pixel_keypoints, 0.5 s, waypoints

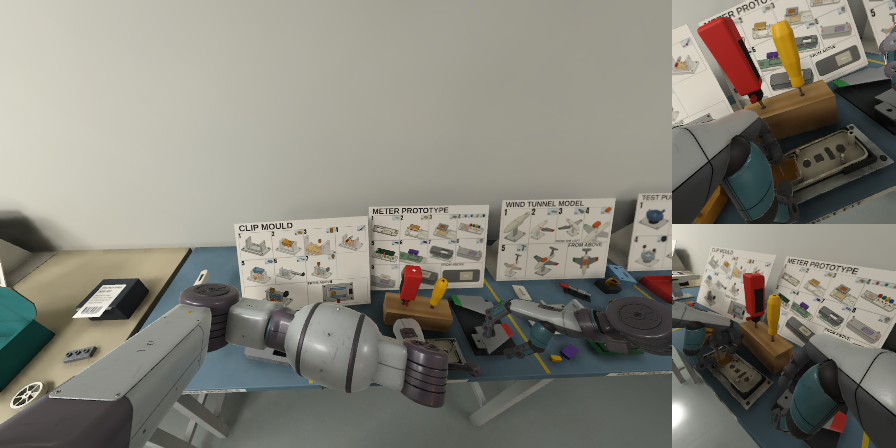R 426 304 580, -38 83 42, -41 -55 73, 34, tips 21 31 153, 30 86 154, 6 86 154. L 208 360 627, 18 77 61, 7 60 -79, 20, tips 24 -30 133, 26 -86 135, 9 -54 83. Base. Camera 686, 0 -79 -61

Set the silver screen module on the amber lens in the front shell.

R697628500671687505654661495t500500500 L565642464567690459563663472t500504501i499495500m500500509 B500500500
